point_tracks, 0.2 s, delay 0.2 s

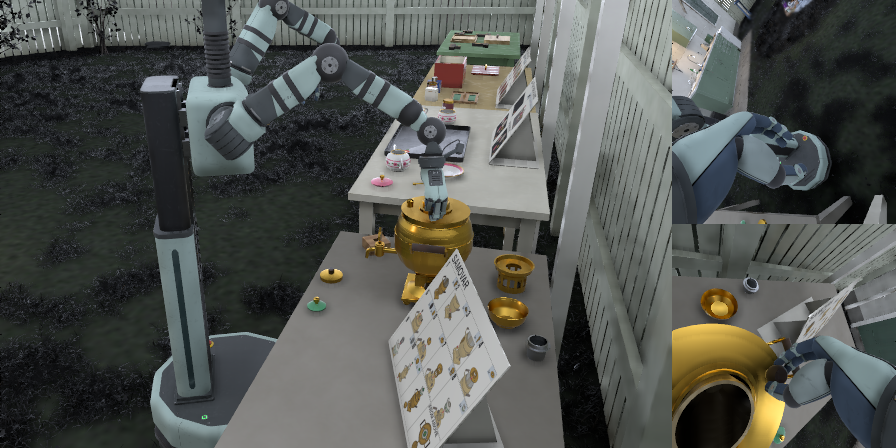R 245 -32 1516, -7 70 71, 15 71 -69, 19, tips 13 24 104, 20 57 105, 4 55 105, -8 34 50. L -94 -440 2123, 13 88 46, 97 -22 13, 35, tips 13 -15 104, 20 -63 105, 6 -63 106, -8 -33 55. Base. Camera 1611, 0 -90 -44
0: (441.9, 174.3, 1.431)
1: (430.3, 205.0, 1.530)
2: (434.4, 215.9, 1.503)
3: (0.013, 0.024, 0.104)
4: (0.020, 0.057, 0.105)
5: (0.004, 0.055, 0.105)
6: (-0.008, 0.034, 0.050)
10: (303.0, 64.2, 2.068)
11: (316.0, 96.8, 2.127)
12: (300.7, 99.8, 2.119)
13: (0.013, -0.015, 0.104)
14: (0.020, -0.063, 0.105)
15: (0.006, -0.063, 0.106)
16: (-0.008, -0.033, 0.055)
base: (0.000, 0.000, 0.000)

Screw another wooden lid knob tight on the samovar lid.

0: (427.8, 172.7, 1.438)
1: (434.7, 207.4, 1.522)
2: (429.8, 213.3, 1.509)
3: (0.016, 0.054, 0.090)
4: (0.018, 0.040, 0.099)
5: (0.004, 0.040, 0.098)
6: (-0.008, 0.035, 0.047)
10: (302.9, 64.2, 2.068)
11: (315.9, 96.8, 2.126)
12: (300.6, 99.8, 2.119)
16: (-0.008, -0.034, 0.054)
